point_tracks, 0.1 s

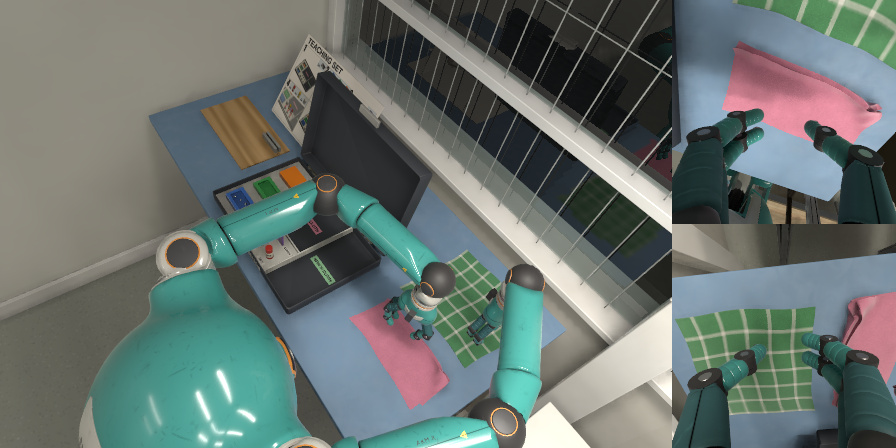R 363 258 1132, -8 60 79, -86 36 -36, 38, tips 0 -28 145, 12 27 146, -12 27 147. L 163 245 1125, -17 57 81, 75 60 -27, 44, tips 0 31 145, 12 -30 147, -12 -30 146. Base. Camera 1129, 7 -60 -80
0: (503.3, 306.8, 1.037)
1: (494.1, 324.5, 1.143)
2: (476.3, 335.2, 1.122)
3: (0.000, -0.028, 0.145)
4: (0.012, 0.027, 0.146)
5: (-0.012, 0.027, 0.147)
10: (418.5, 303.7, 1.028)
11: (413.6, 334.1, 1.116)
12: (392.4, 316.5, 1.133)
13: (0.000, 0.031, 0.145)
14: (0.012, -0.030, 0.147)
15: (-0.012, -0.030, 0.146)
base: (0.000, 0.000, 0.000)

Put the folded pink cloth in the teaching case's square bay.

0: (503.4, 307.0, 1.037)
1: (494.2, 324.7, 1.143)
2: (476.3, 335.4, 1.122)
5: (-0.012, 0.027, 0.146)
10: (416.9, 307.2, 1.019)
11: (413.2, 339.2, 1.104)
12: (394.0, 319.2, 1.128)
